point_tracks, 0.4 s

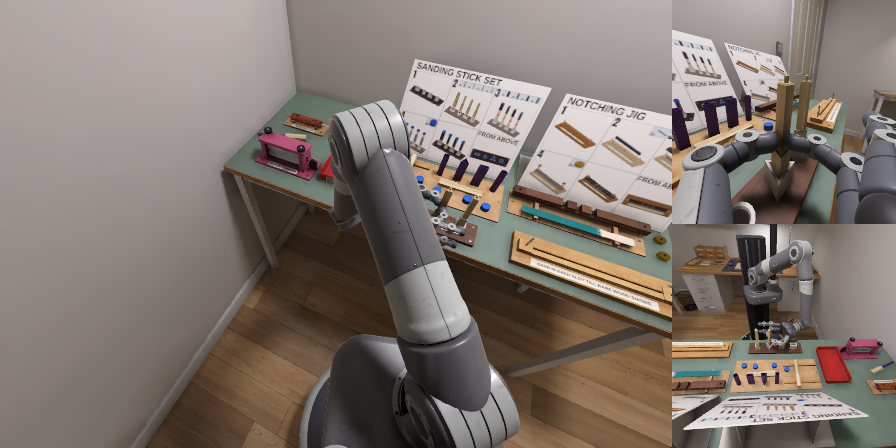R 308 -50 810, 100 -7 5, 8 81 -58, 7, tips 0 -18 158, 30 107 170, 0 12 160, -30 108 170. Base. Camera 715, 0 -58 -82
0: (401.2, 208.4, 0.805)
1: (441.1, 202.0, 0.818)
2: (443.9, 209.3, 0.803)
3: (0.000, -0.018, 0.158)
4: (0.030, 0.107, 0.170)
5: (0.000, 0.012, 0.160)
6: (-0.030, 0.108, 0.170)
base: (0.000, 0.000, 0.000)

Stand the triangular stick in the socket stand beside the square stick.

0: (401.0, 208.6, 0.805)
1: (440.7, 201.8, 0.820)
2: (443.9, 209.9, 0.802)
3: (0.000, -0.020, 0.158)
4: (0.030, 0.108, 0.170)
5: (0.000, 0.014, 0.160)
